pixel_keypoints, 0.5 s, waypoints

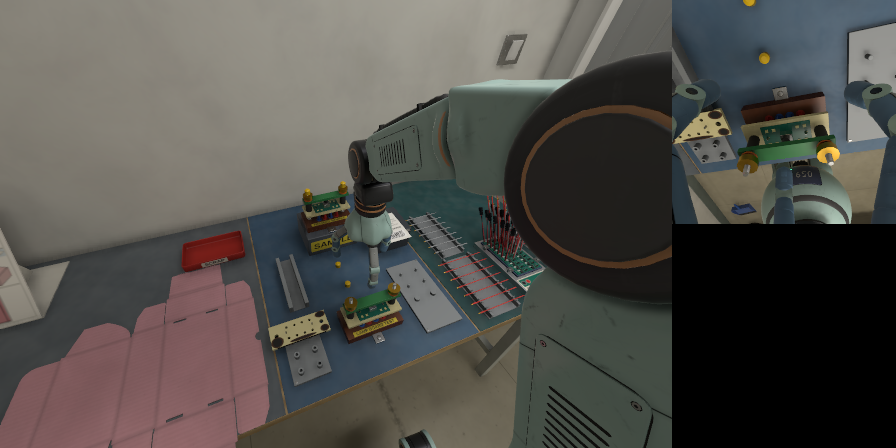R 65 82 619, 0 75 66, 94 23 -26, 111, tips 0 -65 147, 54 31 147, -55 32 147. Base. Camera 611, 0 -75 -66

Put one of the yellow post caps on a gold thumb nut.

R519505574501573504531545626t500514500i482489497m518489498 B501500500
